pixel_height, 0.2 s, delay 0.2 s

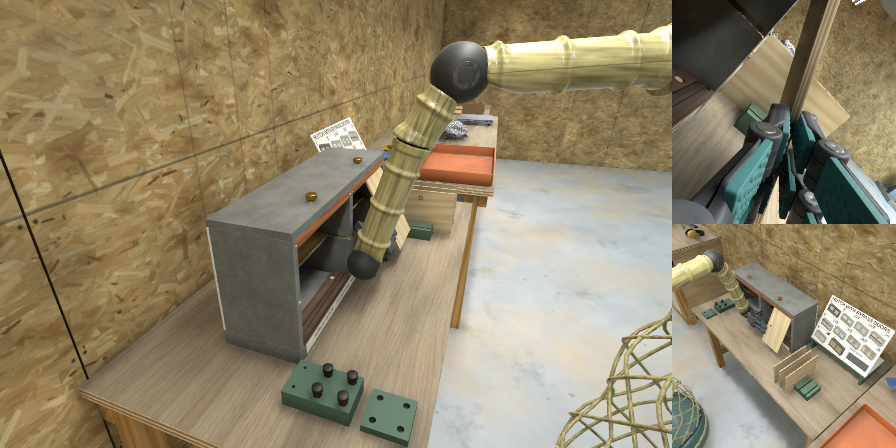R 153 501 1043, 39 4 92, 82 -47 -32, 6. Base. Camera 632, -1 42 91, 100 1 0

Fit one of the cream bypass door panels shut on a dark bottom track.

R382226138501500500494 B500500500
